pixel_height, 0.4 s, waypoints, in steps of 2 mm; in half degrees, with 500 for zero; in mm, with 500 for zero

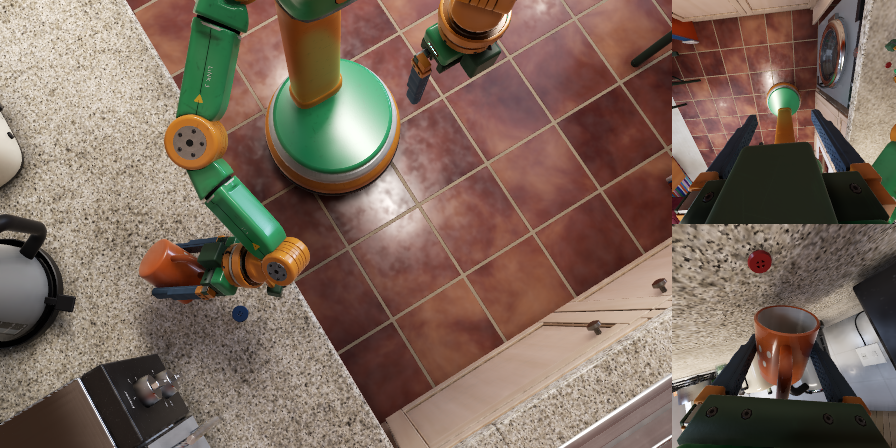R -260 994 75, -84 54 -2, -24 -39 -89, 70. L 136 741 296, 0 100 0, -85 0 -52, 80. Camera 1972, 0 99 15, 100 0 0

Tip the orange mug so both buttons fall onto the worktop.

R162264491507500510490 L445075616500500500500
